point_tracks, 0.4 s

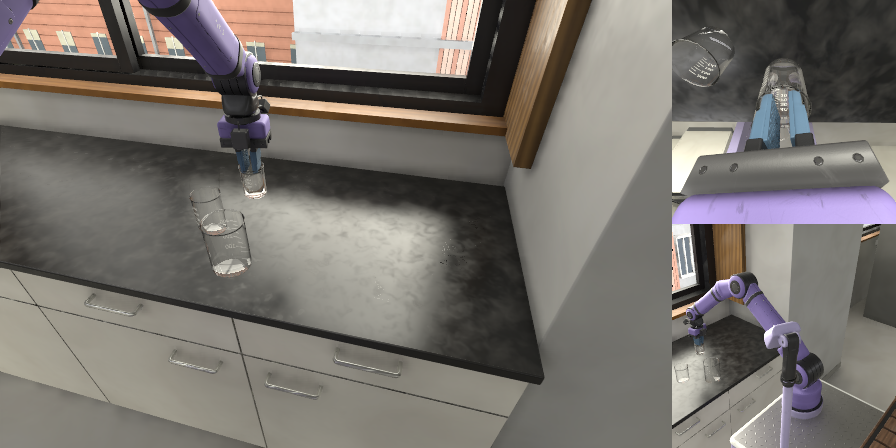R -185 -130 801, 1 80 60, 100 2 -4, 14. Camera 578, 0 -79 -61
0: (240.8, 108.9, 0.729)
1: (242.0, 163.1, 0.802)
2: (257.4, 163.4, 0.800)

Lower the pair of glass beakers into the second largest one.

0: (206.9, 104.6, 0.748)
1: (209.4, 157.8, 0.821)
2: (227.6, 158.1, 0.820)
